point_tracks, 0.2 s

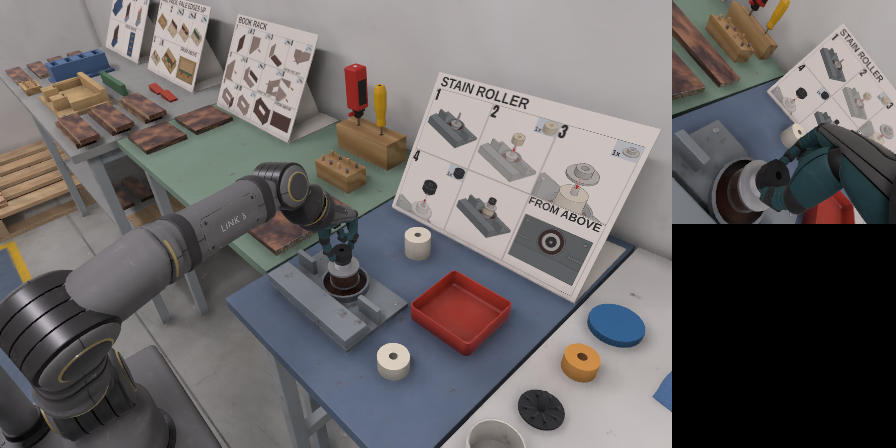R 10 44 829, 9 80 60, 74 -46 50, 17, tips 13 18 105, 12 60 105, 5 36 55. Base. Camera 630, -9 -79 -60
0: (334.2, 190.2, 0.758)
1: (332.7, 253.8, 0.820)
2: (348.4, 243.4, 0.839)
3: (0.013, 0.018, 0.105)
4: (0.012, 0.060, 0.105)
5: (0.005, 0.036, 0.055)
base: (0.000, 0.000, 0.000)

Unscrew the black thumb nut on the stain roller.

0: (334.4, 190.5, 0.758)
1: (339.6, 252.8, 0.821)
2: (342.6, 244.6, 0.838)
3: (0.014, 0.035, 0.100)
4: (0.015, 0.043, 0.101)
5: (0.005, 0.036, 0.054)
